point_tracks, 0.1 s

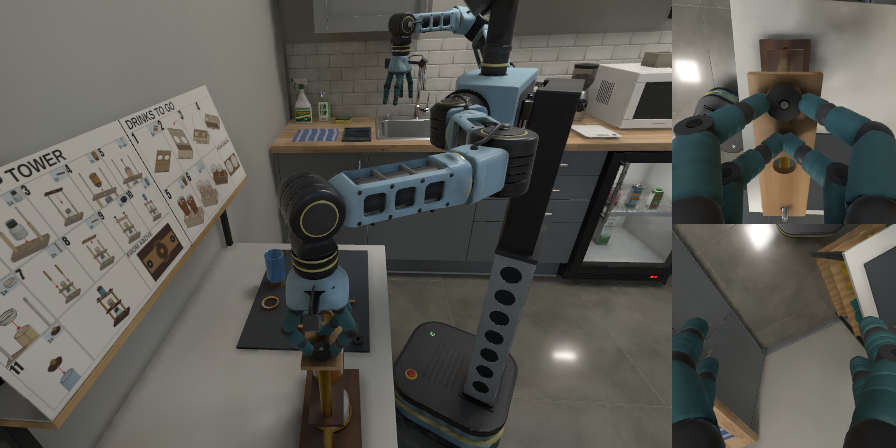R 217 -440 1219, 4 86 50, -55 44 -71, 112, tips 19 -66 131, 19 66 131, -19 66 131, -19 -66 131. L -20 169 521, 4 86 51, -100 2 5, 20, tips 19 18 129, 19 -18 131, -19 -5 130, -19 4 130. Base. Camera 719, -3 -86 -50
0: (399.3, 58.6, 1.159)
1: (405.0, 93.2, 1.266)
2: (389.1, 100.1, 1.172)
3: (0.019, -0.066, 0.131)
4: (0.019, 0.066, 0.131)
5: (-0.019, 0.066, 0.131)
6: (-0.019, -0.066, 0.131)
10: (315.6, 273.2, 0.460)
11: (308.1, 336.9, 0.522)
12: (334.7, 336.8, 0.520)
13: (0.019, 0.018, 0.129)
14: (0.019, -0.018, 0.131)
15: (-0.019, -0.005, 0.130)
16: (-0.019, 0.004, 0.130)
base: (0.000, 0.000, 0.000)

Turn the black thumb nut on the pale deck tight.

0: (399.4, 58.6, 1.159)
1: (405.1, 93.2, 1.266)
2: (389.2, 100.0, 1.172)
10: (317.5, 273.2, 0.460)
11: (314.8, 336.0, 0.523)
12: (331.0, 337.7, 0.519)
13: (0.018, -0.011, 0.114)
14: (0.019, 0.026, 0.099)
15: (-0.019, 0.033, 0.095)
16: (-0.019, -0.034, 0.095)
